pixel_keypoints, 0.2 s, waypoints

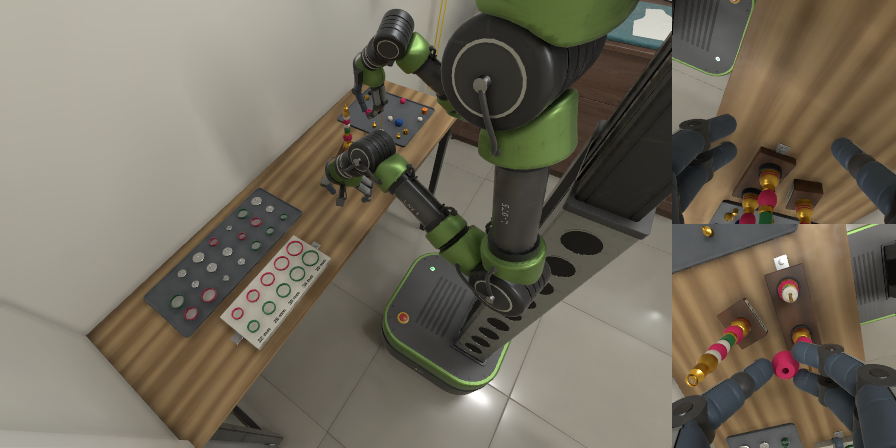R 91 -319 928, 7 56 83, 68 58 -45, 14, tips 0 -17 145, 12 15 147, -12 14 147. L 35 -84 896, 14 32 94, -97 -15 19, 71, tips 0 45 145, 12 -43 146, -12 -43 147. Base. Camera 1629, -8 -56 -82

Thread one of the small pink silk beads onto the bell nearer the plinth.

R527284468523341469531347473t500502500i500498500m500498499 L507421500495449501529455499t500500500i500500500m500500500 B500500500
